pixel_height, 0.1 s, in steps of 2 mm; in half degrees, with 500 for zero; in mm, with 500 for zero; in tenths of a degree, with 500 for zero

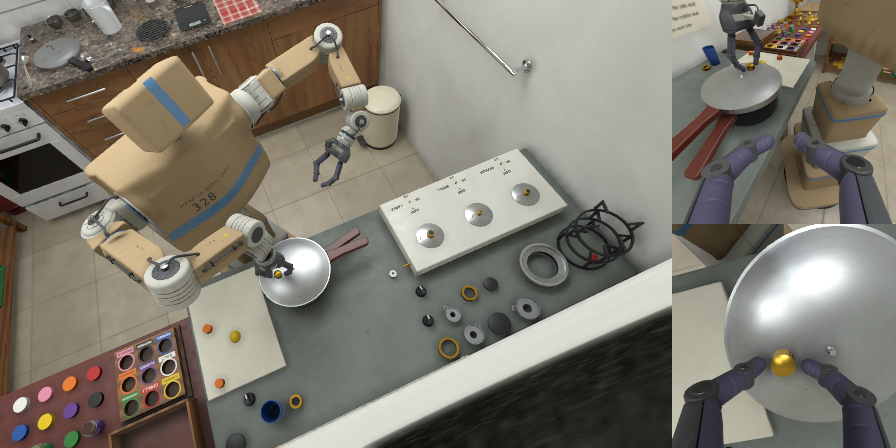R -276 1038 371, 0 100 0, 99 0 13, 35, tips 0 -26 146, 0 25 146. L -135 966 678, -58 53 -62, -73 0 68, 18, tips 0 18 146, 0 -17 147. Base. Camera 1970, -7 88 46, 100 8 0

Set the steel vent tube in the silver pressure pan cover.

R277273466500500500501t500499500i500500500 L319180502500500500499t500500500i500500500 B500500500
